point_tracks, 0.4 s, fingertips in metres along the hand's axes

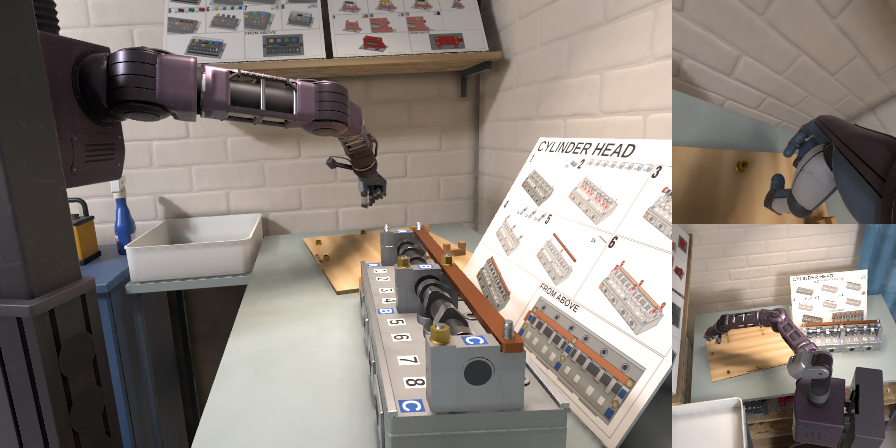R 90 -44 1193, 6 98 21, 40 -21 89, 13, tips 14 21 91, 15 57 92, 5 36 62, -8 34 56, -18 33 50. Base. Camera 294, -5 -98 -21
0: (366.3, 162.5, 1.168)
1: (366.1, 207.8, 1.178)
2: (370.1, 205.7, 1.207)
3 thumb: (0.014, 0.021, 0.091)
4 index: (0.015, 0.057, 0.092)
5 middle: (0.005, 0.036, 0.062)
6 ring: (-0.008, 0.034, 0.056)
7 little: (-0.018, 0.033, 0.050)
base: (0.000, 0.000, 0.000)

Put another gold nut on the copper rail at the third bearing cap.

0: (366.4, 162.5, 1.167)
1: (366.2, 207.8, 1.177)
2: (370.2, 205.6, 1.206)
5 middle: (0.005, 0.037, 0.061)
base: (0.000, 0.000, 0.027)
